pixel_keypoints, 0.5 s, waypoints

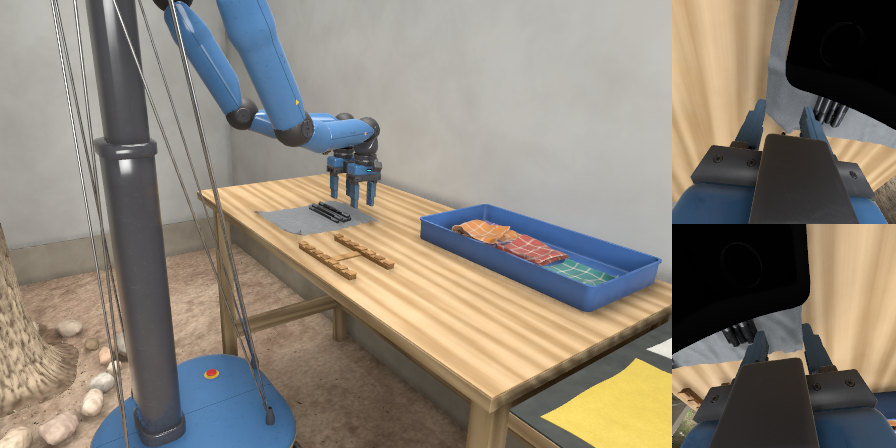R 81 -66 1521, -4 95 32, 86 -13 50, 48. L 19 -101 1621, -3 95 31, -85 14 -51, 49. Base. Camera 478, 1 -95 -32

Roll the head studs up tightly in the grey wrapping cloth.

R517410485504470485526464489 L495398485484456484504450488 B500500500
